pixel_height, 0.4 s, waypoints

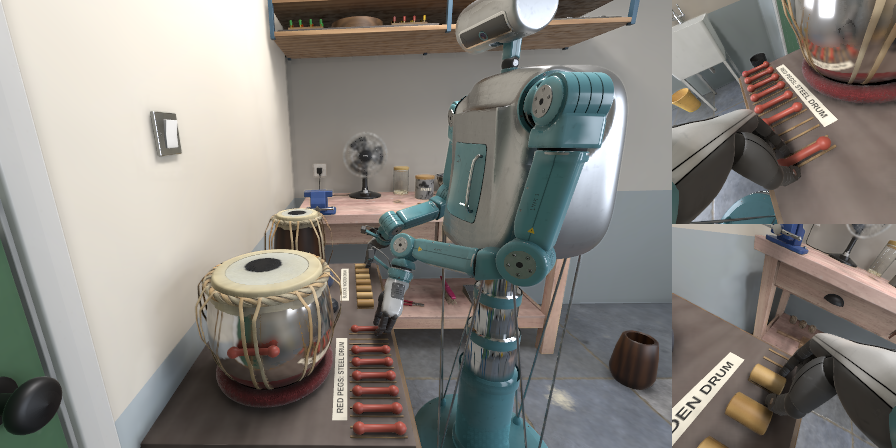R 104 496 1158, -34 93 -10, 3 12 99, 19, tips 15 23 124, 15 71 125, 7 43 74. L 95 496 752, -34 91 24, 2 -24 97, 10, tips 15 -29 124, 15 -64 125, 7 -44 74. Base. Camera 526, -1 27 96, 100 3 0

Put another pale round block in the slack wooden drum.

R365265030500500500494t500503501i500494500m500500500 L376326028500500500493t500495500i500503501m500500500 B500500500
